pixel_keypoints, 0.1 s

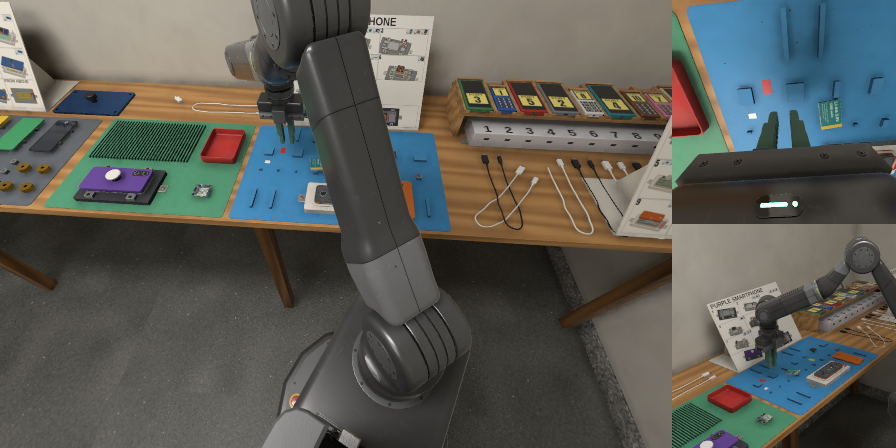R -133 -234 819, 0 59 81, 100 6 -4, 15. Base. Camera 598, 0 -58 -81

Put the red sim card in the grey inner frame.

R439314542438372537454373537 B500500500
